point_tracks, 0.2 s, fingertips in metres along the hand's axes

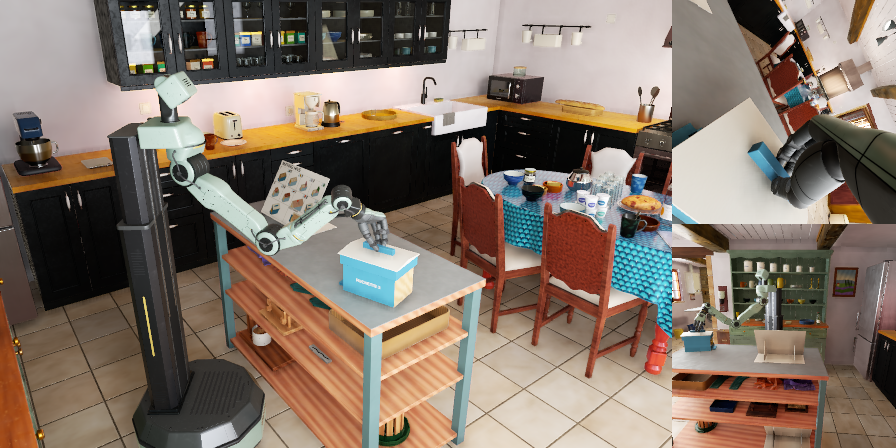R 158 78 1917, 35 92 18, 58 -36 73, 12, tips 20 39 148, 30 71 150, 8 71 149, -14 52 67. Base. Camera 1007, -1 -92 -39
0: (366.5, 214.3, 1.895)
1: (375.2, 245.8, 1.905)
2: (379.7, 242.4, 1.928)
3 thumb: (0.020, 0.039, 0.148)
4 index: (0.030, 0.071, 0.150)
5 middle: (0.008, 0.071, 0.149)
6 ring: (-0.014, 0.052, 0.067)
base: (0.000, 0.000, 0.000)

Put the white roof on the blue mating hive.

0: (366.1, 214.4, 1.896)
1: (375.7, 245.2, 1.910)
2: (378.5, 243.1, 1.925)
3 thumb: (0.023, 0.070, 0.137)
4 index: (0.028, 0.055, 0.144)
5 middle: (0.007, 0.057, 0.142)
